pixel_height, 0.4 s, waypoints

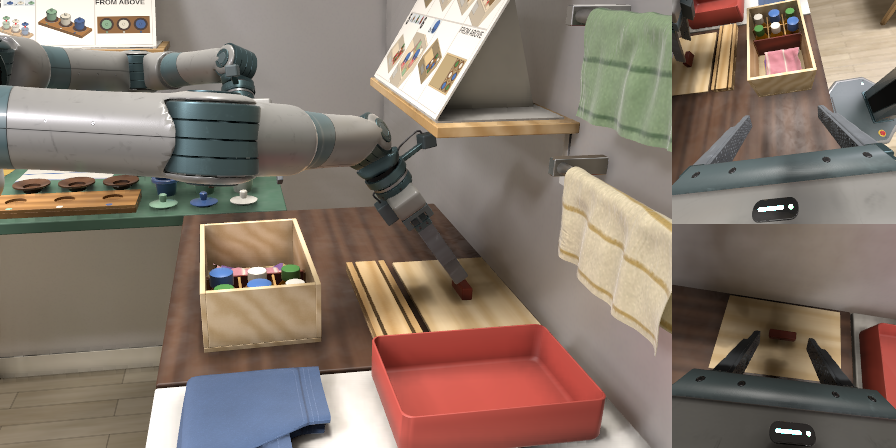R 189 457 1038, 57 82 8, 15 0 -99, 87. L -179 389 1291, 12 79 -60, -98 0 -19, 124. Base. Camera 532, 0 35 94, 100 0 0

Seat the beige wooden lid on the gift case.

R458277043500500500492 L245178142 B500500500
